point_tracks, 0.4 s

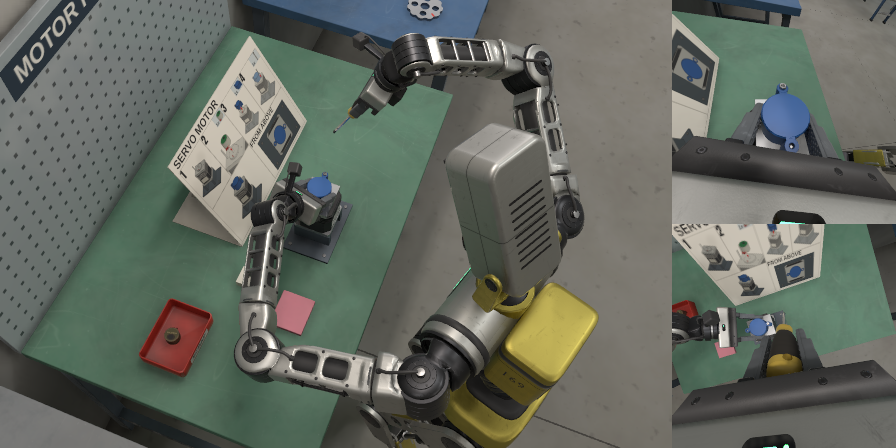R 50 -244 1337, -40 26 88, 44 -79 43, 33. L -38 -77 1505, 46 -29 84, 81 52 -27, 56. Base. Camera 1442, 4 -49 -87
0: (387.2, 76.8, 1.231)
1: (354.1, 112.9, 1.326)
2: (365.2, 94.4, 1.349)
10: (291.1, 203.2, 1.404)
11: (331.5, 198.1, 1.494)
12: (305.2, 181.3, 1.515)
base: (0.000, 0.000, 0.000)

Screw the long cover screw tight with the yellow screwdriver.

0: (387.3, 76.7, 1.231)
1: (355.2, 111.0, 1.327)
2: (364.2, 96.0, 1.346)
10: (291.3, 205.0, 1.410)
11: (329.8, 198.6, 1.502)
12: (307.0, 184.1, 1.520)
